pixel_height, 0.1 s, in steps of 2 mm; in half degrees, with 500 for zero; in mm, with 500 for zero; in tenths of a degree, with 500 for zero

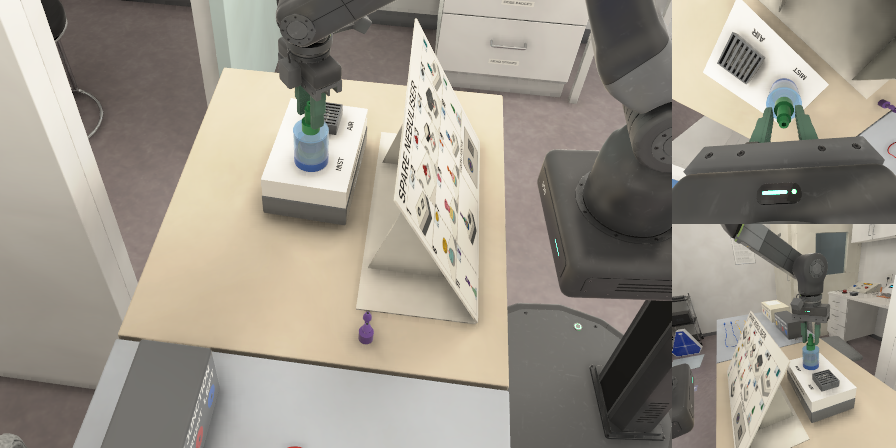R -31 743 866, 0 100 0, 55 0 -84, 31. Base. Camera 1737, 1 76 65, 100 -1 0

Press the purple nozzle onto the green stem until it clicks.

R309112497500500500500 B500500500
